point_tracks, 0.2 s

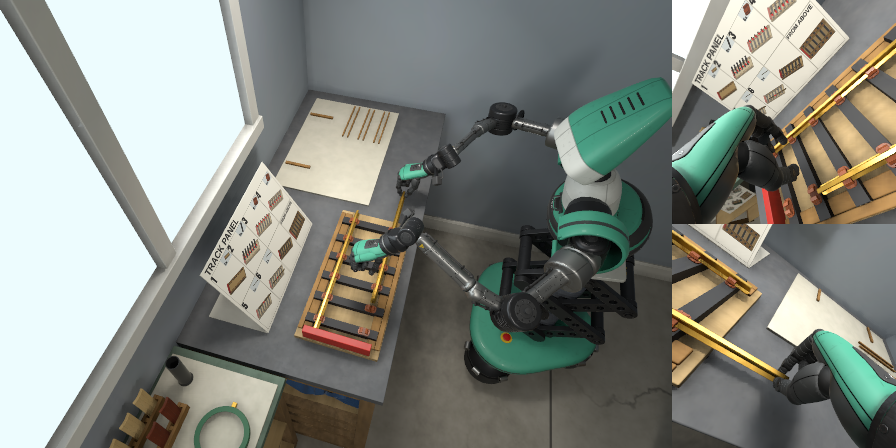R 240 -107 1575, -9 65 75, -96 -27 12, 0, tips 15 40 124, 16 56 125, 6 45 63, -10 43 56, -22 42 51. L 78 129 1273, -7 75 66, 95 24 -17, 18, tips 15 -24 125, 15 -71 125, 6 -43 74, -10 -40 66, -21 -39 60. Base. Camera 2046, 0 -60 -80
0: (410.5, 167.3, 1.484)
1: (406.0, 193.4, 1.574)
2: (400.4, 192.0, 1.576)
3: (0.015, 0.040, 0.124)
4: (0.016, 0.056, 0.125)
5: (0.006, 0.045, 0.063)
6: (-0.010, 0.043, 0.056)
7: (-0.022, 0.042, 0.051)
10: (367.4, 237.7, 1.193)
11: (368.9, 269.9, 1.270)
12: (356.0, 266.4, 1.276)
13: (0.015, -0.024, 0.125)
14: (0.015, -0.071, 0.125)
15: (0.006, -0.043, 0.074)
16: (-0.010, -0.040, 0.066)
17: (-0.021, -0.039, 0.060)
base: (0.000, 0.000, 0.000)

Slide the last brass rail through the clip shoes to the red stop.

0: (409.1, 172.0, 1.471)
1: (404.7, 198.6, 1.558)
2: (399.0, 197.1, 1.561)
3: (0.018, 0.053, 0.119)
4: (0.018, 0.043, 0.120)
7: (-0.021, 0.042, 0.051)
10: (367.5, 237.7, 1.193)
11: (369.0, 270.0, 1.269)
12: (356.0, 266.4, 1.276)
